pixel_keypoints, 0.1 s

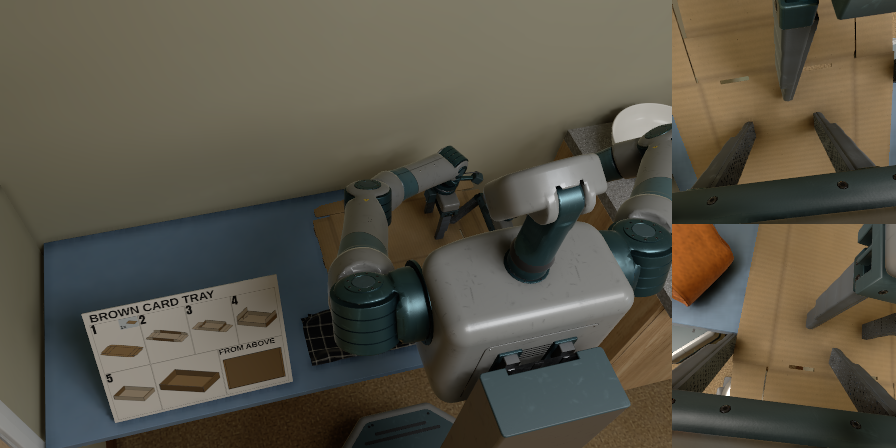R 349 49 1856, -52 50 70, -25 -87 44, 128. L 278 -5 1891, -4 57 82, 24 80 -55, 80. Base. Camera 1550, 4 -57 -82

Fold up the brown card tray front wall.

R651490502631556502615487502 L602464506602522506591480506 B500500500
